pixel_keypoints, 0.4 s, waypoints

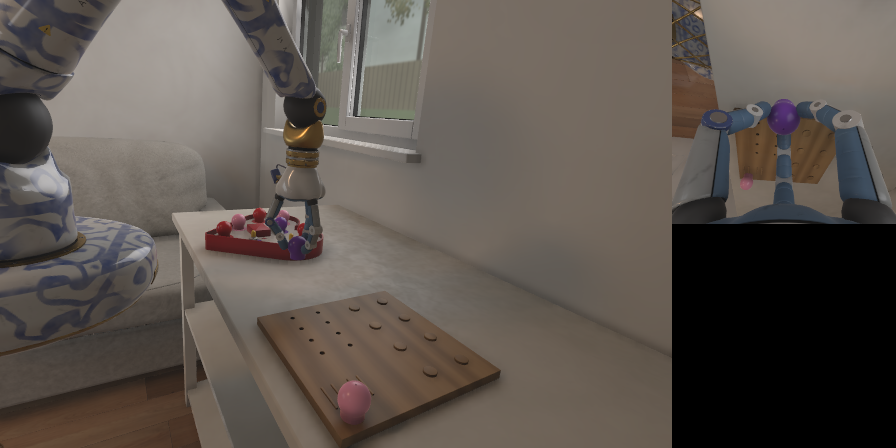R -73 36 709, -8 96 28, 98 3 18, 34, tips 0 -25 146, 21 12 146, -21 12 146. Camera 352, 8 -96 -27

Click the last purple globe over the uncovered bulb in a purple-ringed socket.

R437417664426495660443496655t500510496i487493494m512494495
